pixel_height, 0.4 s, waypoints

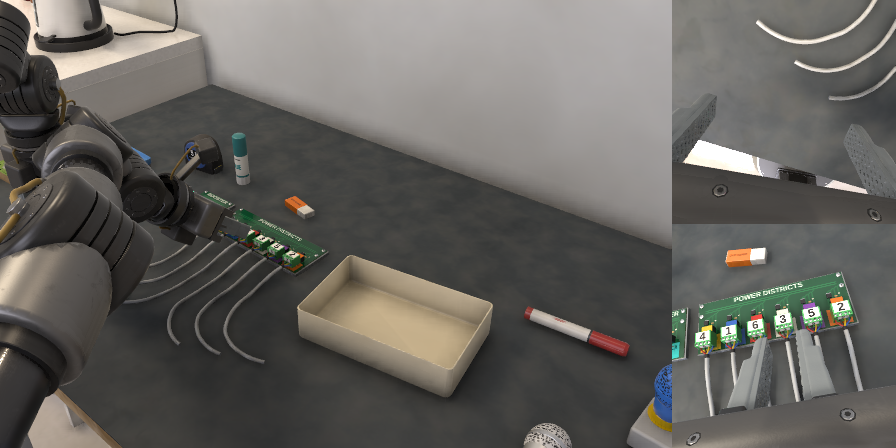R -159 542 824, 49 67 56, 76 0 -65, 22. L -396 513 790, 0 100 0, 84 0 -54, 110. Camera 619, -1 55 84, 100 2 0

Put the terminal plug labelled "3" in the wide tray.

R259240024500500500500 L060224106
